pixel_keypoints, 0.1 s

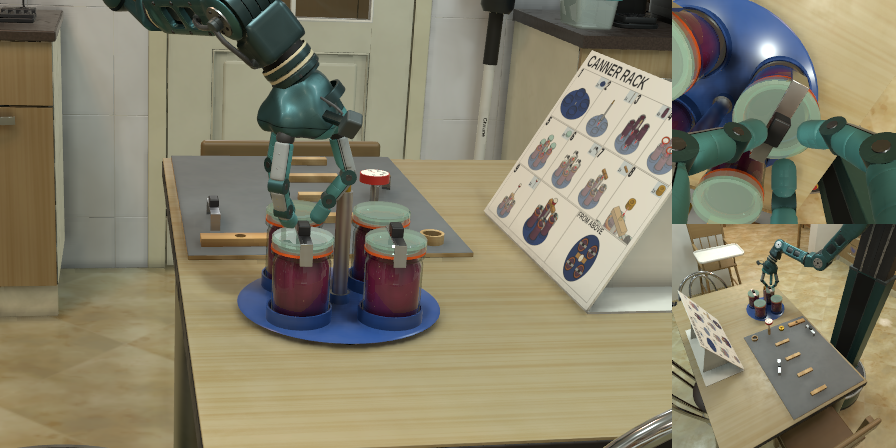R -44 -15 1274, -6 95 30, -99 -2 -11, 25, tips 0 -22 152, 17 10 152, -18 10 152. Base. Camera 509, 5 -95 -30

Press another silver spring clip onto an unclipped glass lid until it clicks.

R466313500486469501436467500t500495500i506503501m495503501 B500500500
